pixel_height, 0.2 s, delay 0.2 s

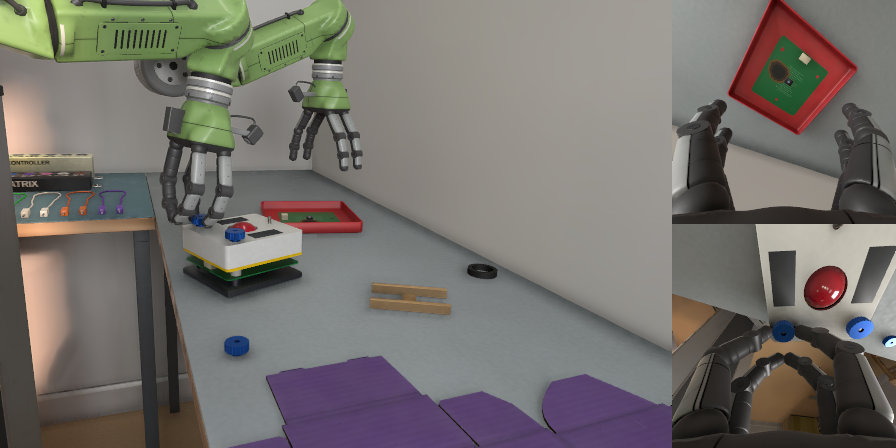R -191 179 689, -15 98 -14, 68 -1 -73, 23, tips 19 -20 146, 18 19 146, -18 6 147, -18 -7 146. L -17 144 1032, 0 100 0, -70 0 72, 126, tips 18 73 147, 18 -73 147, -18 -73 147, -18 73 147. Base. Camera 270, 1 26 97, 100 -4 0

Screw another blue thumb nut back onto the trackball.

R189210091500611500483t500506498i500491497m500491496r500509496 L323157127t500500500i500500500m500500500r500500500 B500500500
